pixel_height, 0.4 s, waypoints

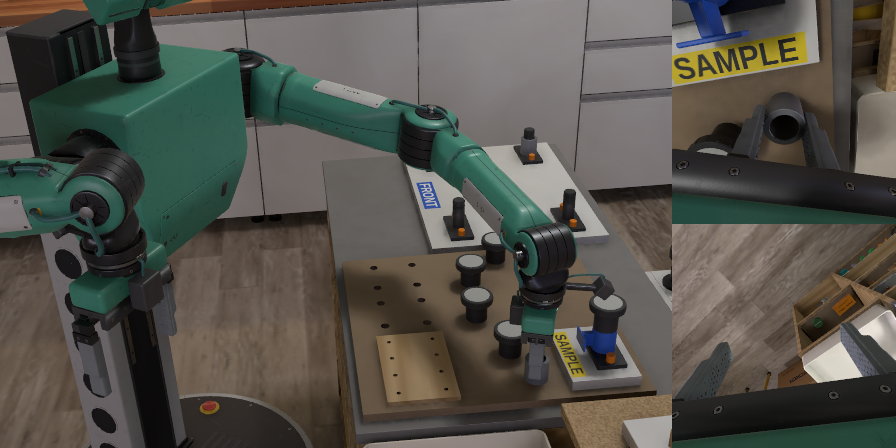R -262 612 829, 0 100 0, 46 0 89, 110. L 272 897 1144, -1 100 0, -28 -1 -96, 36. Base. Camera 942, -3 48 88, 100 5 0

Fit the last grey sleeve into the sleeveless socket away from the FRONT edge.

R134352331500500500500 L537349069500500500490 B500500500
